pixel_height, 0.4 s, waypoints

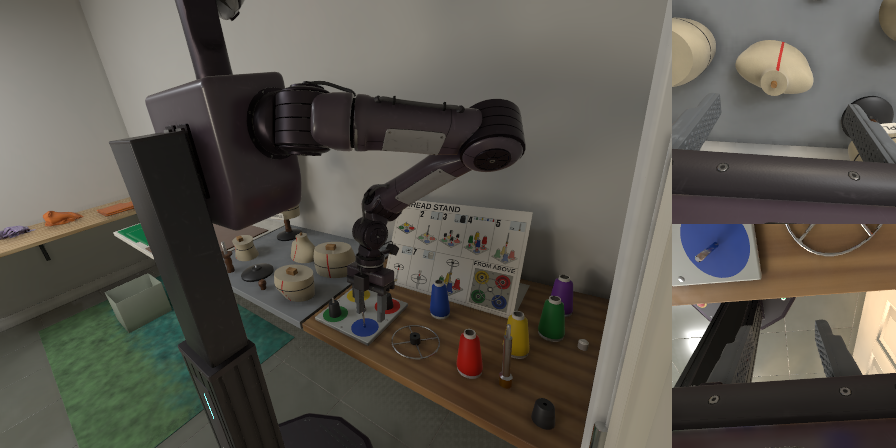R 13 514 679, -11 99 -11, 75 1 -66, 54. L -274 353 1285, 0 100 0, -73 0 68, 110. Base. Camera 645, -5 37 93, 99 14 0

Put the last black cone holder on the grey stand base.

R429343117499471500500 L281195292500500500500 B500500500
